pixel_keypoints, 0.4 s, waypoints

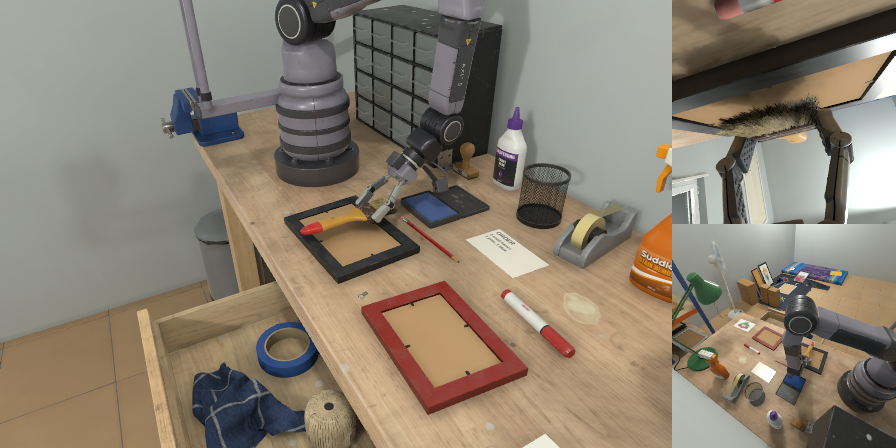R 66 -31 912, -65 76 8, 43 45 -78, 50. Camera 1392, -5 -85 -53

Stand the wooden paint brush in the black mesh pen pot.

R614271389574364421593381427
